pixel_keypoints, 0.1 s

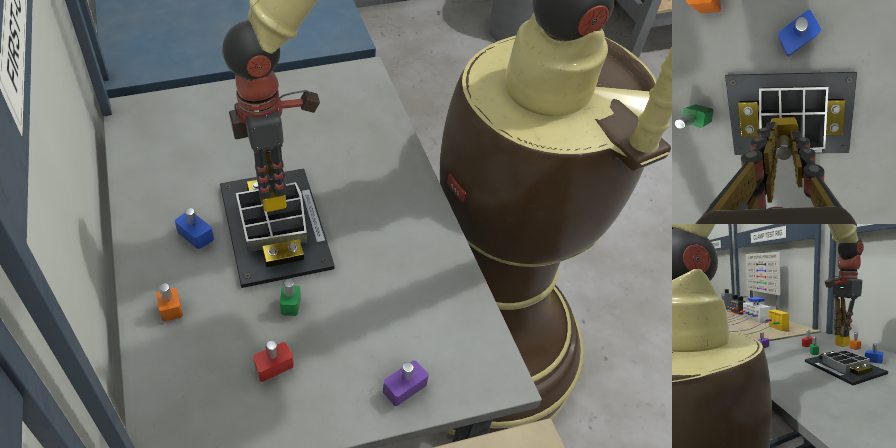R -114 -72 1239, 3 63 77, -27 -74 62, 16. Camera 1866, 0 -64 -77

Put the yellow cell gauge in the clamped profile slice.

R407369515416450518414438510
